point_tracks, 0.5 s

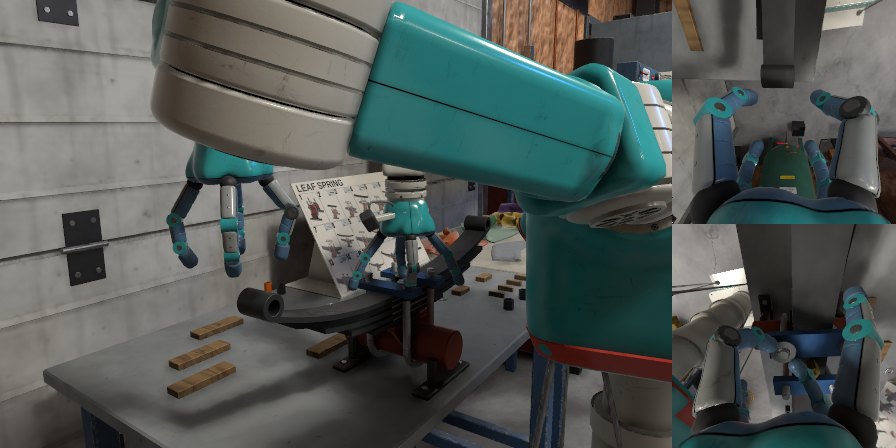R 105 88 765, 3 99 16, -6 -16 99, 22, tips 0 -18 111, 79 0 120, 0 17 111, -80 0 120. L -103 30 531, 4 98 18, 99 -6 12, 77, tips 0 45 123, 45 0 123, 0 -45 123, -45 0 123. Base. Camera 381, -3 -98 -17
0: (404.7, 202.1, 0.746)
1: (408.0, 285.8, 0.745)
2: (402.6, 278.2, 0.786)
3: (0.000, -0.018, 0.111)
4: (0.079, 0.000, 0.120)
5: (0.000, 0.017, 0.111)
6: (-0.080, 0.000, 0.120)
10: (226.6, 134.9, 0.510)
11: (281.9, 249.4, 0.537)
12: (187.1, 255.5, 0.525)
13: (0.000, 0.045, 0.123)
14: (0.045, 0.000, 0.123)
15: (0.000, -0.045, 0.123)
16: (-0.045, 0.000, 0.123)
base: (0.000, 0.000, 0.000)

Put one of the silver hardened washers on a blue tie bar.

0: (404.8, 204.0, 0.746)
1: (407.1, 286.3, 0.752)
2: (403.6, 281.3, 0.779)
3: (0.000, -0.015, 0.109)
5: (0.000, 0.012, 0.108)
6: (-0.079, 0.000, 0.120)
10: (226.6, 134.9, 0.510)
11: (281.7, 249.4, 0.537)
12: (187.1, 255.5, 0.525)
